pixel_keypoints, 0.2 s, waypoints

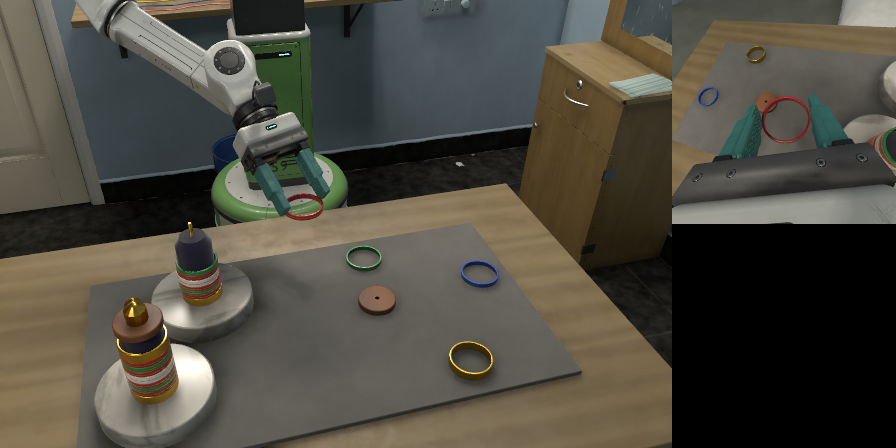R -49 -39 906, 49 85 -17, -80 36 -48, 58. Base. Camera 669, -1 -81 -58

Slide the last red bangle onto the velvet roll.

R396346477452442467405464474 B500500500
